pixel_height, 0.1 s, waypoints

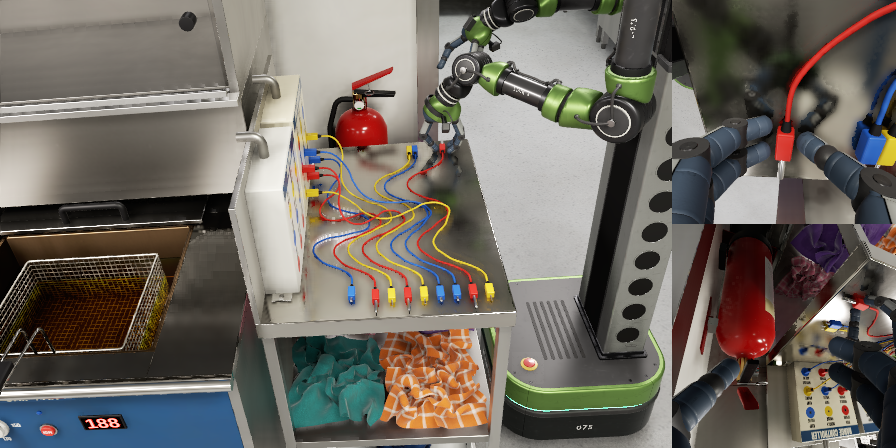R 241 735 1618, -62 73 -28, 42 0 -91, 71, tips 0 -45 145, 12 44 147, -12 44 147. L 196 859 1439, 5 99 15, -99 3 10, 20, tips 0 19 145, 12 -18 146, -12 -18 146. Base. Camera 878, -5 60 80, 100 9 0

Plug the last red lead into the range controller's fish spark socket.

R450069142500500499501i500500500m500500500 L442145018501500499498t500497500i500502500m500502500 B500500500
